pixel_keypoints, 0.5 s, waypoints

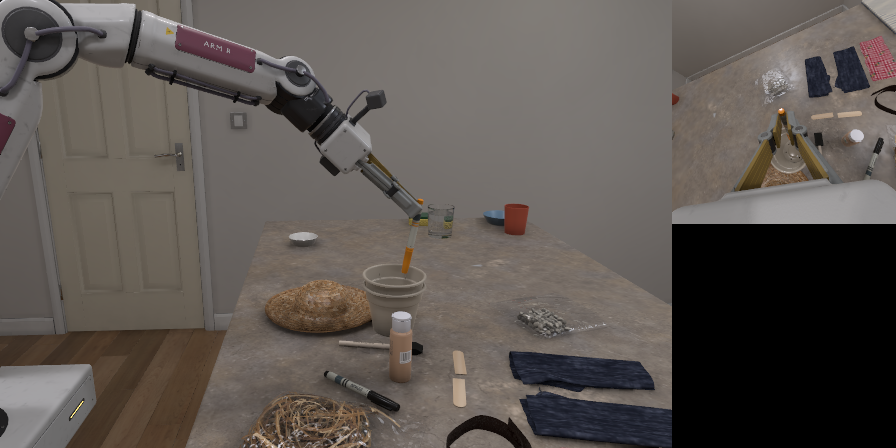R 124 -33 862, 72 65 23, -5 37 -93, 11. Camera 428, 0 -97 -25

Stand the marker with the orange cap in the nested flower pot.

R522423510571492504572499515
